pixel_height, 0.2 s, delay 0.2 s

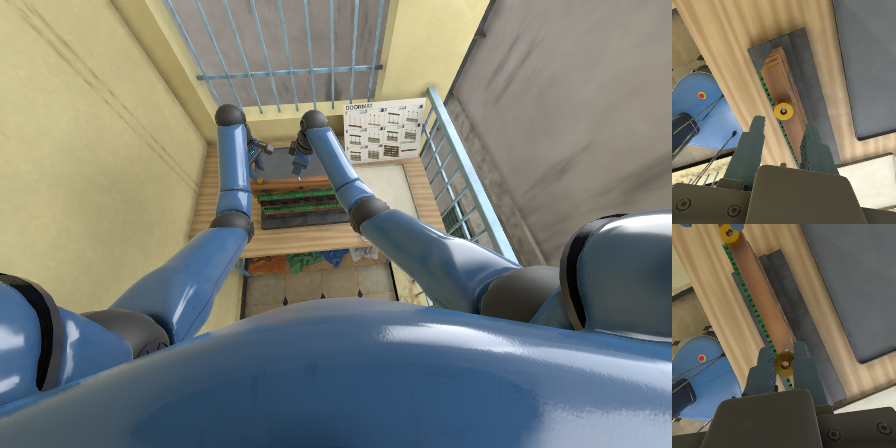R -144 653 553, -36 93 6, 16 -1 99, 19. L -291 649 536, 0 100 0, 42 0 91, 36. Base. Camera 989, 0 90 44, 100 0 0

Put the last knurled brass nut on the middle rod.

R296168334500500500481 L256171338500500500500 B501500500
